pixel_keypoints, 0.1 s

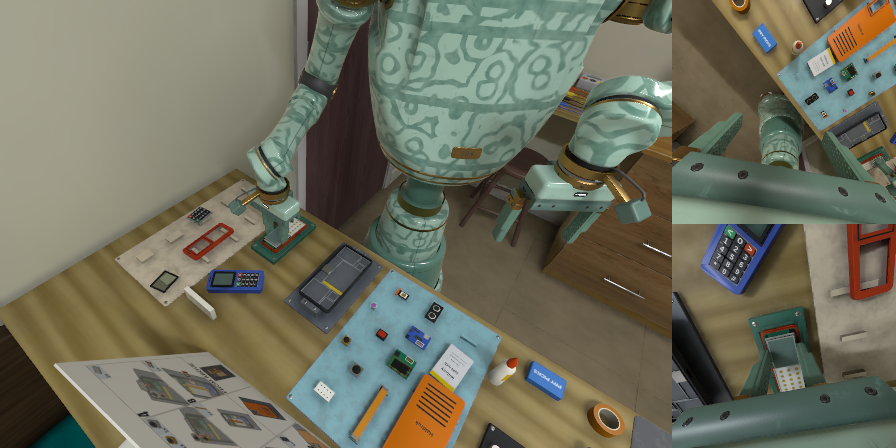R -141 21 823, -7 68 73, -79 -48 37, 35. L 323 15 565, -7 68 73, -100 -3 -7, 110. Base. Camera 1483, 7 -69 -72

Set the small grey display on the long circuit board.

R438457504448521505434506502 L738426500
